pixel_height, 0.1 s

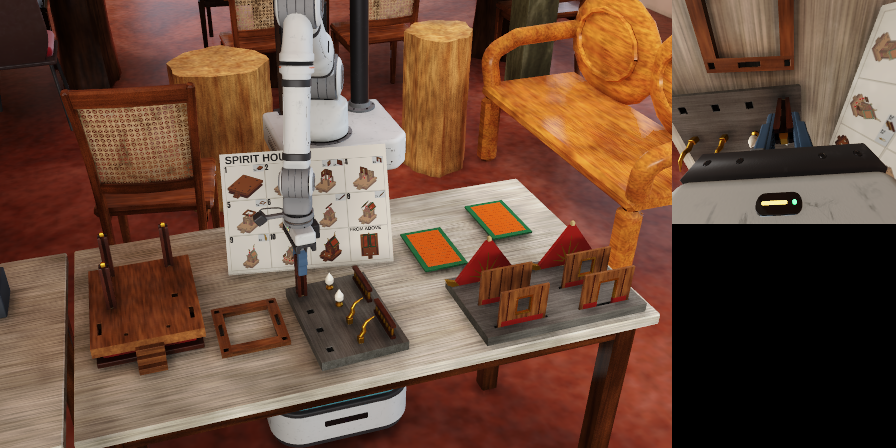R -102 1003 1453, -1 100 0, -33 0 94, 21. Base. Camera 1105, -1 52 85, 100 2 0

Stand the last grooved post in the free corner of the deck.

R299258123500500500479
